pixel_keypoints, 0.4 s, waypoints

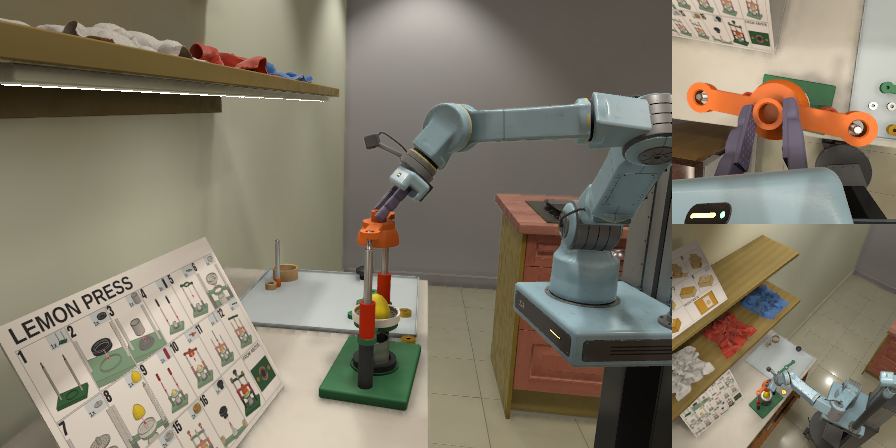R 78 -24 951, -66 75 9, -9 -20 97, 26. Base. Camera 495, 1 -98 -22

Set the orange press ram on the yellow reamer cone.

R587411503544489508541483498
